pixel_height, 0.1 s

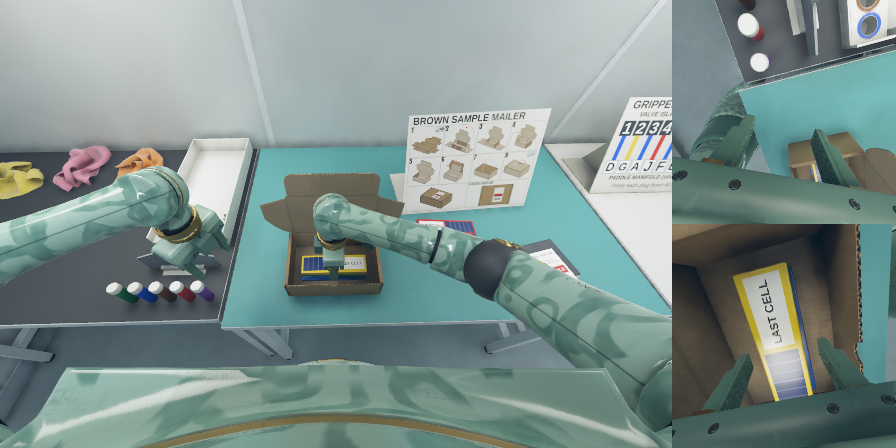R -6 606 301, 0 100 1, 2 1 -100, 75. L -265 488 247, 2 100 0, 44 -1 90, 65. Base. Head 0 55. Camera 667, 0 82 57, 100 0 0

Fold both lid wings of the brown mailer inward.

R338253119500500501494 L227235217496475492480 B500500500 E500500
